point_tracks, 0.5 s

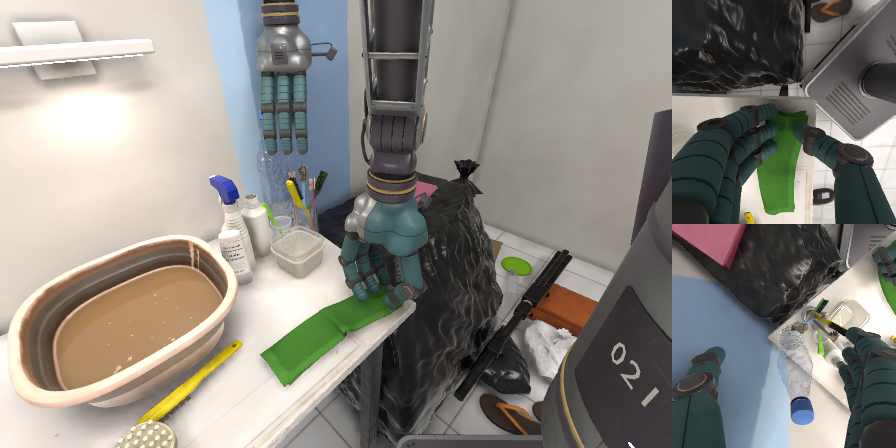R -113 -252 833, 4 84 54, -2 54 -84, 202, tips 0 -119 232, 37 116 235, 0 116 235, -37 116 235. L 98 139 671, 2 83 55, 64 42 -64, 25, tips 0 30 232, 37 -23 234, 0 -23 235, -37 -23 234. Camera 519, -4 -84 -54
0: (287.0, 79.1, 0.768)
1: (297.7, 117.3, 0.926)
2: (286.1, 141.8, 0.740)
3: (0.000, -0.119, 0.232)
4: (0.037, 0.116, 0.235)
5: (0.000, 0.116, 0.235)
6: (-0.037, 0.116, 0.235)
10: (384.7, 243.4, 0.604)
11: (388.5, 293.9, 0.656)
12: (373.1, 282.4, 0.685)
13: (0.000, 0.030, 0.232)
14: (0.037, -0.023, 0.234)
15: (0.000, -0.023, 0.235)
16: (-0.037, -0.023, 0.234)

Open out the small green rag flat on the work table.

10: (384.8, 243.7, 0.604)
11: (391.2, 296.1, 0.652)
12: (370.8, 280.8, 0.690)
13: (0.000, 0.038, 0.232)
14: (0.037, -0.031, 0.234)
15: (0.000, -0.031, 0.235)
16: (-0.037, -0.030, 0.234)
